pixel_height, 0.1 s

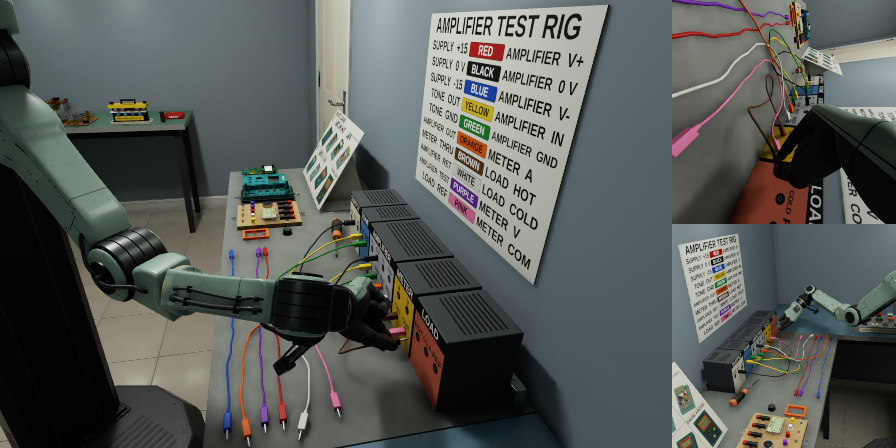R 93 491 555, 70 71 10, -13 -1 99, 0, tips 18 42 149, 22 68 150, 8 54 76, -14 52 67. Base. Camera 576, 0 44 90, 100 -1 0

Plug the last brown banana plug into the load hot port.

R388336086t502508498i501492498m500500500r500500500 B500500500
